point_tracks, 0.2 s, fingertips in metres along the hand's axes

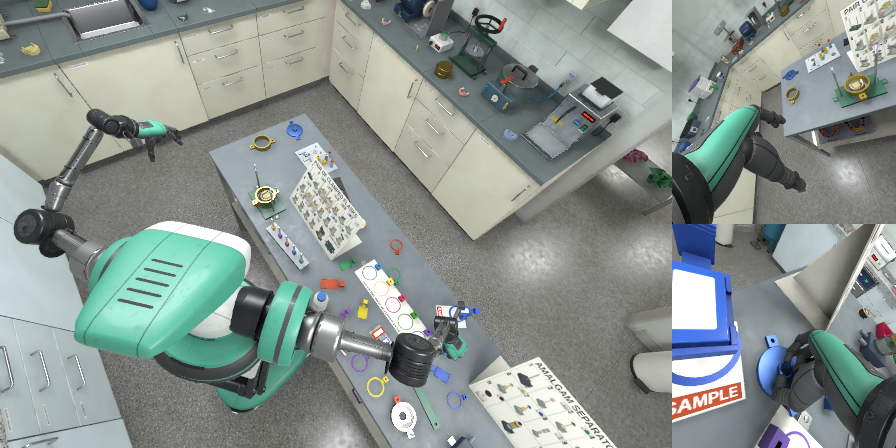R 426 459 1177, -13 39 91, 77 62 -16, 10, tips 18 28 107, 18 63 108, 6 43 69, -10 40 61, -21 40 55. L -590 -258 1068, -10 45 89, -62 67 -41, 95, tips 15 9 124, 23 -101 126, 6 -102 126, -10 -40 66, -22 -40 59. Base. Camera 1214, 10 -45 -88
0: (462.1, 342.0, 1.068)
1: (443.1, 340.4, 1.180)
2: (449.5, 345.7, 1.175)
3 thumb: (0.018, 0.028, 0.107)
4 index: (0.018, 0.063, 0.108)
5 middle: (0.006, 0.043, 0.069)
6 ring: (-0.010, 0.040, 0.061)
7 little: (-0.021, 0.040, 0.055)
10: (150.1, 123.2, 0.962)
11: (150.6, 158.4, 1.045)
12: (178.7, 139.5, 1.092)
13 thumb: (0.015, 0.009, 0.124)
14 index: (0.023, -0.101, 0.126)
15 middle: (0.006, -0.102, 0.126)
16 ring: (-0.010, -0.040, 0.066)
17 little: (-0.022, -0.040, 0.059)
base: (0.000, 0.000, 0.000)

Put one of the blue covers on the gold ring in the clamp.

0: (462.8, 341.9, 1.064)
1: (444.7, 341.1, 1.175)
2: (449.0, 344.7, 1.172)
3 thumb: (0.018, 0.038, 0.103)
4 index: (0.020, 0.053, 0.103)
5 middle: (0.006, 0.043, 0.066)
6 ring: (-0.010, 0.041, 0.058)
7 little: (-0.020, 0.041, 0.053)
10: (150.2, 123.2, 0.962)
11: (150.7, 158.4, 1.045)
12: (178.8, 139.5, 1.092)
14 index: (0.023, -0.102, 0.126)
